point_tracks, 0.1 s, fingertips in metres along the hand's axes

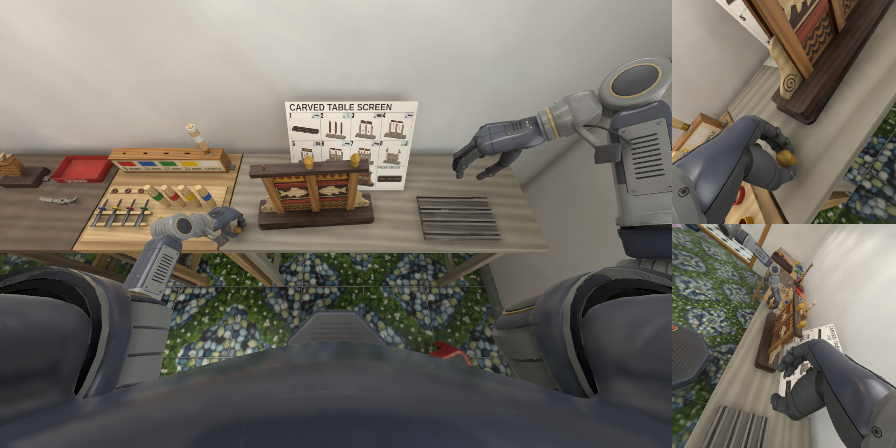R 310 -116 513, -9 45 89, -98 -20 0, 33, tips 14 23 124, 23 71 125, 6 71 125, -10 40 66, -21 39 60. L -337 21 771, 0 47 88, -37 82 -43, 17, tips 14 -29 125, 24 -60 126, 6 -61 125, -10 -40 66, -21 -39 60. Base. Head 0 62. Camera 708, 0 -47 -88
0: (511.4, 129.3, 0.407)
1: (481.5, 174.7, 0.513)
2: (458.9, 170.2, 0.513)
3 thumb: (0.014, 0.023, 0.124)
4 index: (0.023, 0.071, 0.125)
5 middle: (0.006, 0.071, 0.125)
6 ring: (-0.010, 0.040, 0.066)
7 little: (-0.021, 0.039, 0.060)
10: (221.4, 211.1, 0.665)
11: (233.9, 233.5, 0.763)
12: (239.9, 224.6, 0.779)
13 thumb: (0.014, -0.029, 0.125)
14 index: (0.024, -0.060, 0.126)
15 middle: (0.006, -0.061, 0.125)
16 ring: (-0.010, -0.040, 0.066)
17 little: (-0.021, -0.039, 0.060)
base: (0.000, 0.000, 0.000)
head: (0.000, 1.083)

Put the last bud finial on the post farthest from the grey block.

0: (511.3, 129.3, 0.407)
1: (481.4, 174.7, 0.513)
2: (458.9, 170.2, 0.513)
5 middle: (0.006, 0.070, 0.125)
10: (221.3, 211.2, 0.665)
11: (235.1, 231.8, 0.766)
12: (238.6, 226.5, 0.776)
13 thumb: (0.015, -0.034, 0.124)
14 index: (0.023, -0.056, 0.125)
15 middle: (0.006, -0.060, 0.125)
